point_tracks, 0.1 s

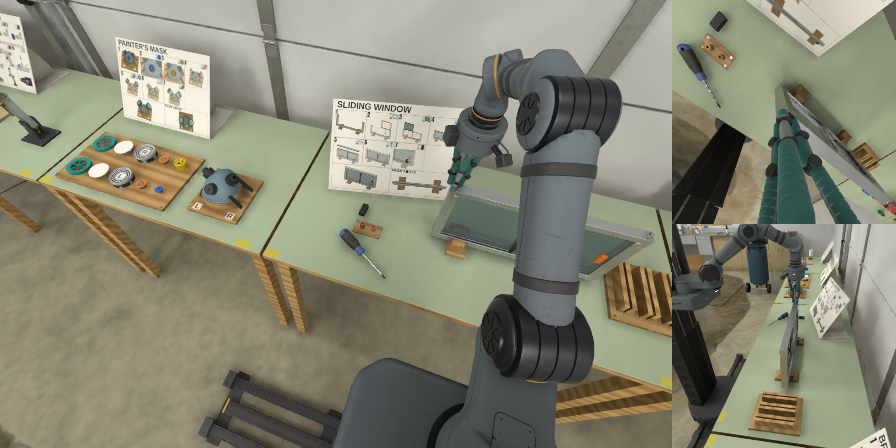R 309 -106 843, 0 57 82, 39 -76 52, 14. Base. Camera 880, 0 -57 -82
0: (470.2, 147.2, 0.744)
1: (453.0, 186.8, 0.835)
2: (455.6, 177.8, 0.852)
base: (0.000, 0.000, 0.000)

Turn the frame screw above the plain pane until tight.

0: (470.0, 147.2, 0.744)
1: (456.2, 187.1, 0.834)
2: (452.2, 177.5, 0.853)
